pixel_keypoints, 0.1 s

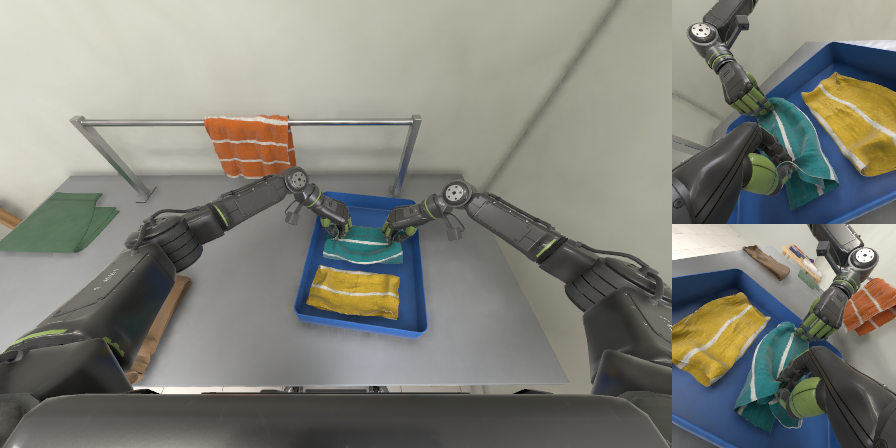R 177 49 689, -5 62 79, -99 -14 4, 0, tips 17 44 122, 22 59 126, 5 57 126, -13 51 121, -27 53 110. L 2 31 705, 5 62 78, -99 -7 12, 0, tips 16 -44 121, 19 -59 126, 4 -57 125, -13 -52 122, -28 -54 110. Base. Head 0 52. Camera 653, 0 -61 -79

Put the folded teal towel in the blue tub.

R568490510t501520491i499482493m500491496r500500500l500500500 L497481511t502481491i500516494m501506497r500499500l500499500 B500500500
